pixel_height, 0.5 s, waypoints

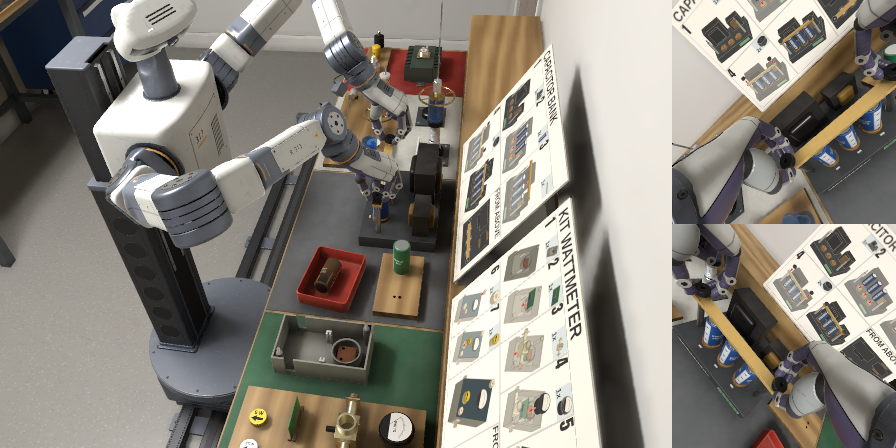R 32 841 952, -1 100 0, 99 1 14, 16, tips 13 30 124, 24 62 125, 6 61 125, -10 42 56, -22 42 51. L 70 841 1153, 0 100 0, -95 -1 31, 16, tips 14 -31 124, 24 -62 125, 6 -62 125, -10 -42 56, -22 -42 51. Base. Camera 986, -5 69 72, 100 7 0

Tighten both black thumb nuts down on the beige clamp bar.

R377193145499607500485t505517495i499492497m500493497r500502499l500500500 L389136145500603500485t502483495i498508498m500507497r500500500l500500500
